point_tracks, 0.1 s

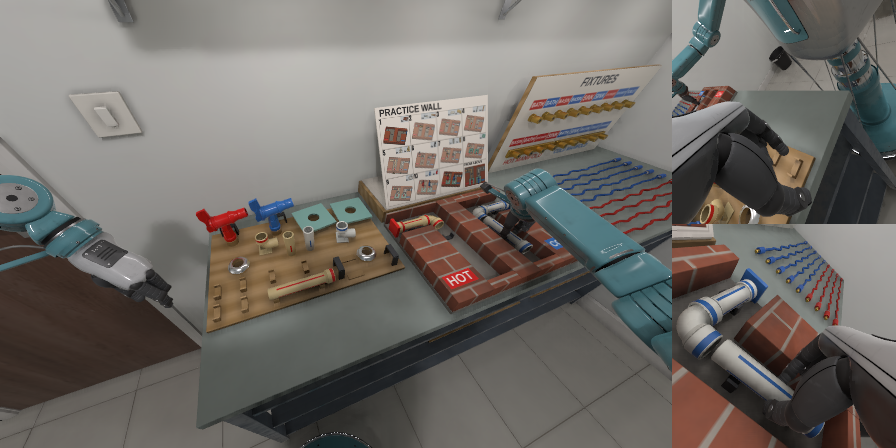R 502 30 649, -1 71 70, 94 -24 25, 10, tips 15 30 124, 15 65 125, 7 45 63. L -342 140 417, -1 73 68, -98 -14 14, 29, tips 15 -17 124, 15 -77 125, 6 -44 74. Base. Head 0 43. Camera 510, 0 -73 -68
0: (534.4, 201.2, 0.564)
1: (504.3, 234.7, 0.645)
2: (512.0, 232.1, 0.653)
3: (0.015, 0.030, 0.124)
4: (0.015, 0.065, 0.125)
5: (0.007, 0.045, 0.063)
10: (106.8, 258.3, 0.335)
11: (140.0, 296.1, 0.420)
12: (162.8, 300.9, 0.413)
13: (0.015, -0.017, 0.124)
14: (0.015, -0.077, 0.125)
15: (0.006, -0.044, 0.074)
base: (0.000, 0.000, 0.000)
head: (-0.002, 0.751)

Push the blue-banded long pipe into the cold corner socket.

0: (531.8, 204.2, 0.571)
1: (503.5, 236.4, 0.654)
2: (508.6, 234.6, 0.659)
3: (0.016, 0.047, 0.119)
4: (0.018, 0.050, 0.120)
10: (106.7, 258.3, 0.335)
11: (139.9, 296.1, 0.420)
12: (162.6, 300.9, 0.413)
13: (0.015, -0.016, 0.124)
14: (0.015, -0.076, 0.125)
15: (0.006, -0.043, 0.074)
